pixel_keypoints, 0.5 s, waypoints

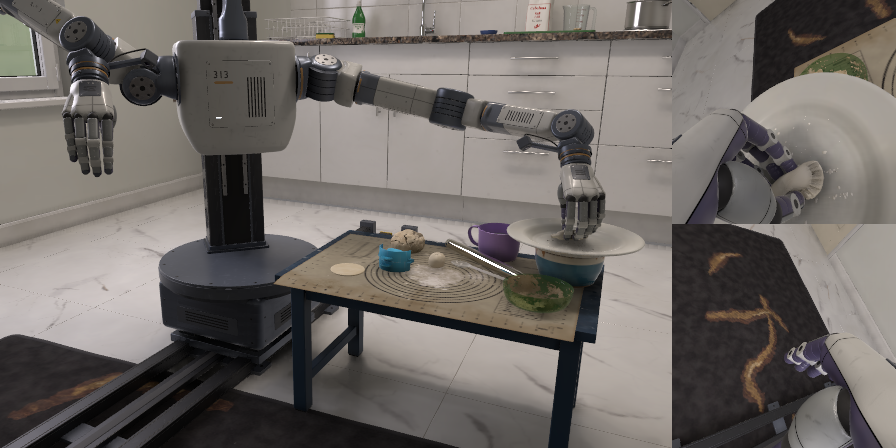R -392 -106 964, 0 96 27, 31 26 -91, 96, tips 15 -12 123, 21 106 124, 4 106 125, -13 107 122, -28 104 102. L 477 16 1158, 0 96 27, 12 -27 96, 16, tips 15 -30 124, 21 -60 125, 4 -62 125, -13 -56 121, -27 -58 109. Camera 437, 0 -96 -27

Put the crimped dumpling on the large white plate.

R263298500273398500269414500 L736427499727509497731516502t500500500i500500500m500500500r500500500l500500500
